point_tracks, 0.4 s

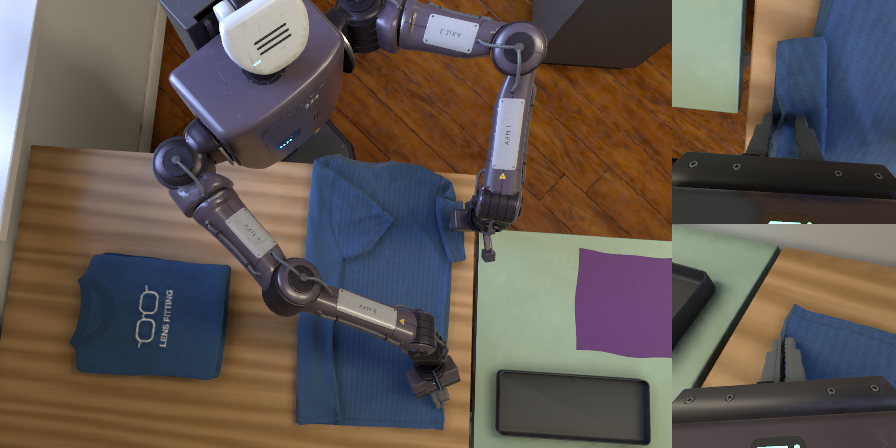R 248 424 1209, 27 78 57, -93 36 -6, 3. L 312 5 1269, -11 14 98, -99 0 -11, 26. Base. Camera 2074, 1 -14 -99
0: (430.3, 369.3, 1.141)
1: (442.9, 398.2, 1.210)
2: (434.1, 401.9, 1.209)
10: (477.9, 217.9, 1.151)
11: (450.4, 225.2, 1.267)
12: (468.1, 225.2, 1.272)
base: (0.000, 0.000, 0.000)

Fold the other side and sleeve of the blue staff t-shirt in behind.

0: (430.2, 369.3, 1.141)
1: (442.3, 398.5, 1.210)
2: (434.6, 401.7, 1.209)
10: (483.9, 217.8, 1.144)
11: (450.9, 225.1, 1.257)
12: (477.8, 225.1, 1.266)
